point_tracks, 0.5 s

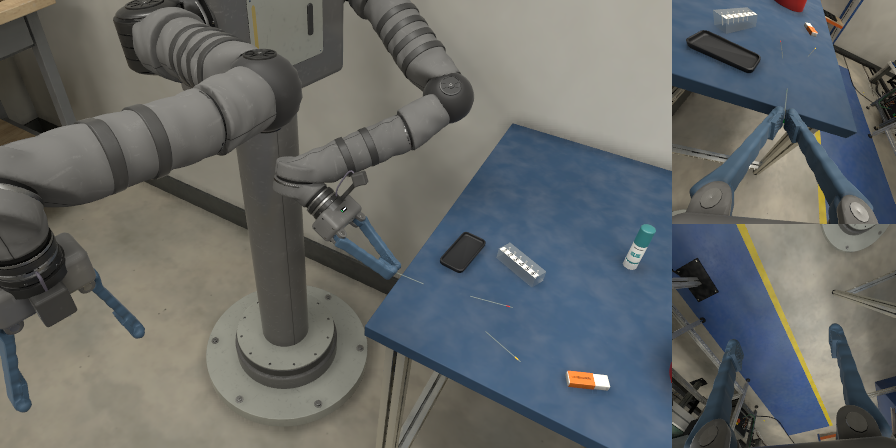R -299 157 657, 0 73 68, 72 -47 51, 124. L 102 84 1059, 71 70 -7, -49 42 -76, 0. Camera 784, 0 -73 -68
0: (41.8, 291.0, 0.575)
1: (15.8, 397.4, 0.620)
2: (133.9, 323.5, 0.693)
10: (343.7, 223.4, 1.067)
11: (387.3, 270.6, 1.051)
12: (391.8, 265.3, 1.066)

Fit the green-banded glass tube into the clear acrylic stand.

0: (41.8, 291.0, 0.575)
1: (15.7, 397.4, 0.620)
2: (133.9, 323.6, 0.693)
10: (345.4, 217.5, 1.056)
11: (389.6, 265.0, 1.040)
12: (394.0, 259.9, 1.055)
